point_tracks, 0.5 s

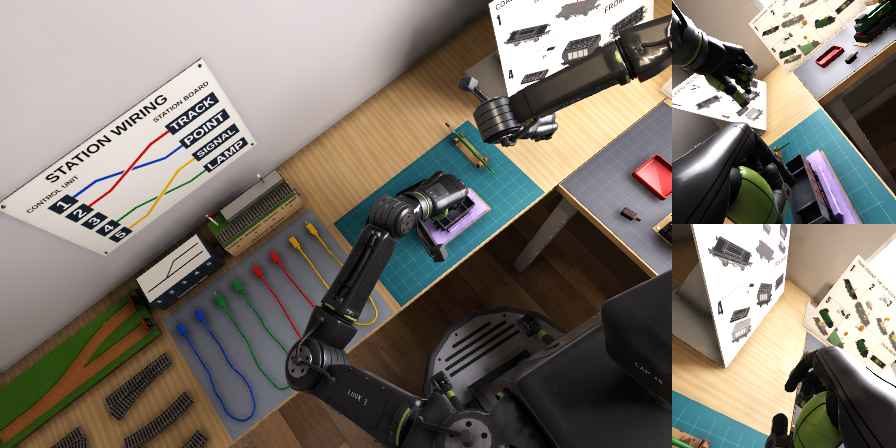R 389 -188 997, 19 30 94, 82 -57 1, 14, tips 17 26 106, 17 68 108, 6 43 74, -10 40 66, -22 39 59. L 251 -39 1017, 34 17 93, -73 67 14, 0, tips 21 -44 80, 17 -48 124, 6 -43 74, -10 -40 66, -22 -39 60. Base. Camera 1825, -16 -33 -93
0: (532.0, 102.4, 0.885)
1: (514.1, 137.6, 0.997)
2: (527.6, 128.3, 0.997)
3: (0.017, 0.026, 0.106)
4: (0.017, 0.068, 0.108)
5: (0.006, 0.043, 0.074)
6: (-0.010, 0.040, 0.066)
7: (-0.022, 0.039, 0.059)
10: (445.8, 192.0, 0.906)
11: (449.0, 208.0, 1.019)
12: (456.2, 201.7, 1.016)
13: (0.021, -0.044, 0.080)
14: (0.017, -0.048, 0.124)
15: (0.006, -0.043, 0.074)
16: (-0.010, -0.040, 0.066)
17: (-0.022, -0.039, 0.060)
base: (0.000, 0.000, 0.000)

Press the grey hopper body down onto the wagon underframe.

0: (532.0, 102.4, 0.885)
1: (514.2, 137.6, 0.997)
2: (527.5, 128.4, 0.997)
3: (0.017, 0.027, 0.106)
4: (0.017, 0.067, 0.107)
7: (-0.021, 0.038, 0.059)
10: (445.0, 197.7, 0.931)
11: (448.2, 212.7, 1.043)
12: (455.2, 206.5, 1.041)
14: (0.017, -0.047, 0.124)
15: (0.006, -0.044, 0.074)
